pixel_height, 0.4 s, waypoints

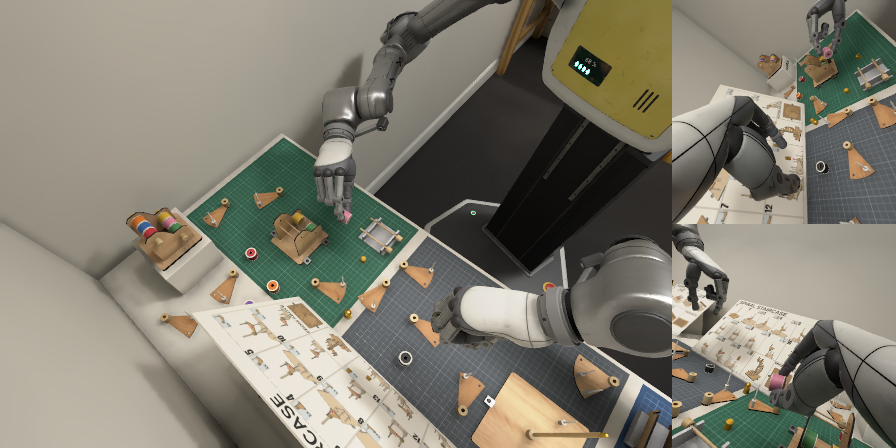R -9 624 383, 8 69 -71, -32 -66 -68, 9, tips 16 33 135, 16 69 136, 7 48 74, -11 45 66. L 159 564 131, -18 97 -16, 93 12 -35, 24, tips 14 -23 134, 16 -79 135, 7 -47 80, -11 -44 72. Base. Camera 737, -3 87 50, 100 4 0

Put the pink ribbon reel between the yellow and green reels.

R310203088505518478491t498505498i500495499m500500501r500500500 L456332173t500500500i500500500m500500500r500500500 B500500500
